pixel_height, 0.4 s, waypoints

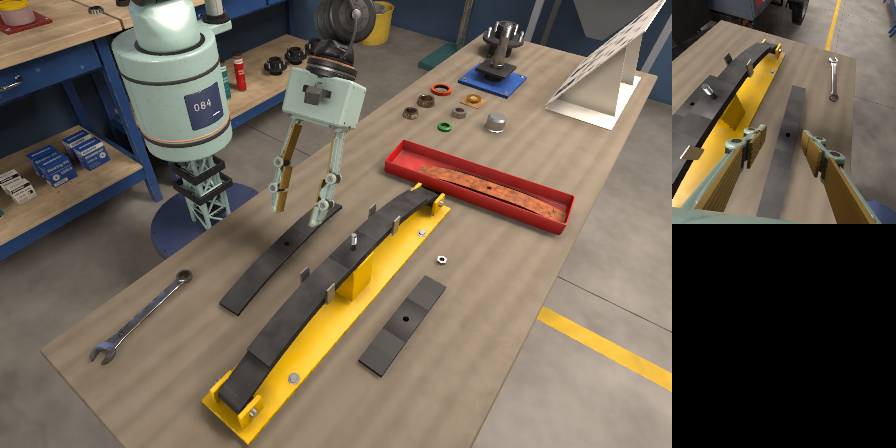R -62 543 589, -24 84 -48, -90 -1 44, 69. Camera 645, 1 71 71, 100 -2 0

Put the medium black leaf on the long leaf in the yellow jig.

R282222076496515502500
